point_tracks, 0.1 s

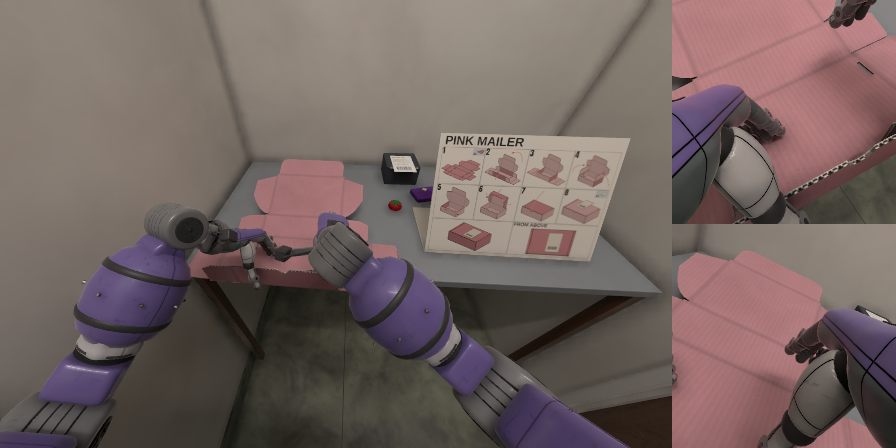R -33 50 529, -18 51 84, 10 -84 53, 96, tips 15 -11 123, 21 106 124, 4 106 125, -13 107 122. L -163 103 536, 30 82 48, -21 55 -81, 92, tips 15 6 124, 21 -99 126, 4 -103 125, -13 -104 121. Base. Head 4 44. Camera 476, 0 -72 -69
0: (329.0, 217.5, 0.428)
1: (317.4, 267.5, 0.498)
2: (324.1, 223.5, 0.560)
3: (0.015, -0.011, 0.123)
4: (0.021, 0.106, 0.124)
5: (0.004, 0.106, 0.125)
6: (-0.013, 0.107, 0.122)
10: (242.0, 225.0, 0.478)
11: (255.3, 284.1, 0.491)
12: (276.6, 251.0, 0.581)
13: (0.015, 0.006, 0.124)
14: (0.021, -0.099, 0.126)
15: (0.004, -0.103, 0.125)
16: (-0.013, -0.104, 0.121)
base: (0.000, 0.000, 0.000)
head: (0.061, 0.766)

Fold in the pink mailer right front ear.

0: (338.5, 199.4, 0.411)
1: (325.1, 254.1, 0.481)
2: (331.1, 210.3, 0.543)
3: (0.016, -0.013, 0.123)
5: (0.005, 0.106, 0.126)
10: (244.4, 229.8, 0.500)
11: (256.2, 287.7, 0.502)
12: (276.9, 257.5, 0.596)
13: (0.015, 0.005, 0.124)
14: (0.021, -0.103, 0.125)
15: (0.004, -0.103, 0.126)
16: (-0.027, -0.113, 0.119)
